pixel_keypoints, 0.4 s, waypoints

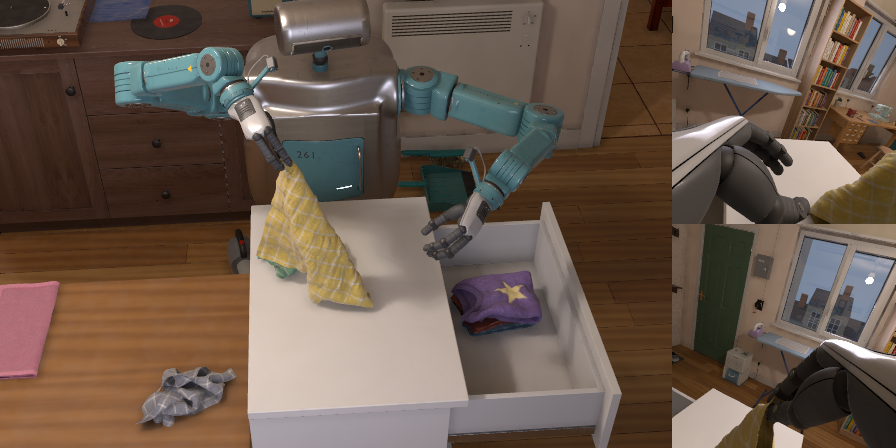R -98 -119 1741, 51 76 40, 9 42 -90, 0, tips 14 39 126, 21 50 126, 4 49 125. L 189 31 1872, -85 43 30, -5 -64 76, 40, tips 15 -20 124, 21 -74 125, 4 -74 125. Base. Camera 1600, -2 -76 -65

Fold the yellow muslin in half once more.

R413326499447401499448406499t501508497i499493498m500498499 L645484500590508499593534501t500500500i500500500m500500500 B499500500
